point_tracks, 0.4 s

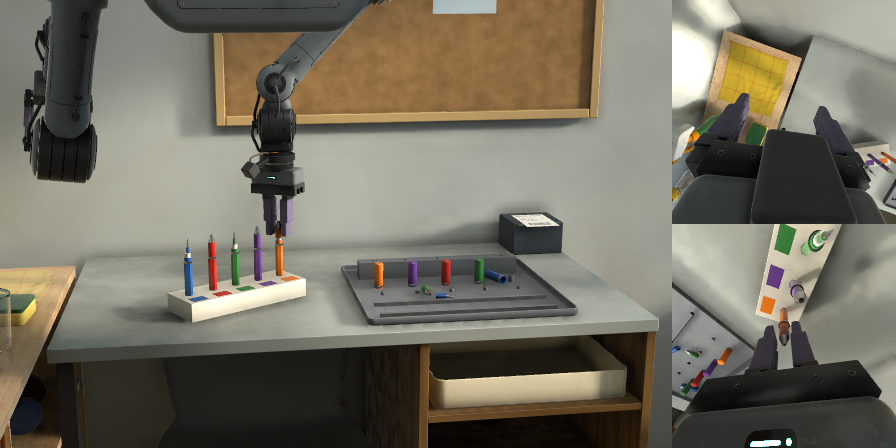R -114 9 1914, 1 97 23, -93 -8 37, 23. L -546 -178 1877, -23 79 57, 95 5 32, 94. Base. Camera 579, 0 -97 -23
0: (276.5, 168.2, 1.886)
1: (287.4, 228.6, 1.906)
2: (268.1, 226.8, 1.922)
10: (59.7, 78.0, 1.809)
11: (85.4, 134.1, 1.896)
12: (24.6, 129.5, 1.859)
base: (0.000, 0.000, 0.000)

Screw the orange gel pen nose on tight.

0: (276.0, 167.1, 1.885)
1: (281.8, 227.1, 1.908)
2: (272.7, 226.3, 1.916)
10: (59.8, 78.2, 1.809)
11: (85.3, 134.3, 1.896)
12: (24.6, 129.6, 1.859)
